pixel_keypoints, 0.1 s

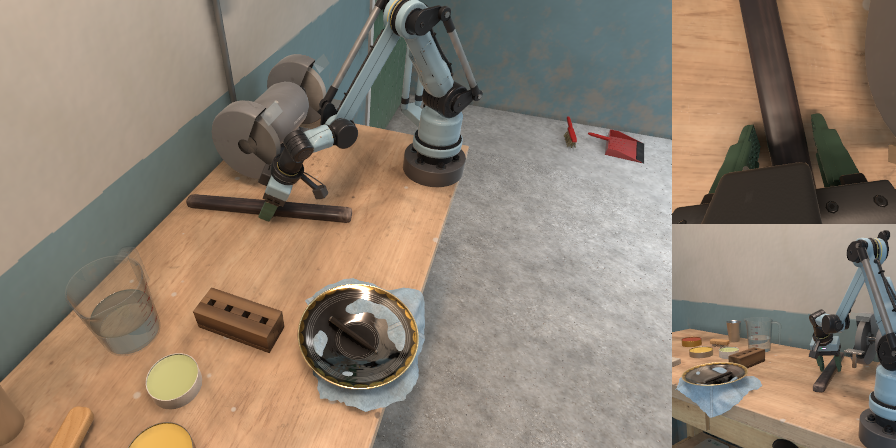R -158 -44 1062, -39 53 76, 17 -77 62, 53. Camera 713, -1 -73 -68

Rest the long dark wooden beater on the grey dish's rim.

R448425500431478512435463489
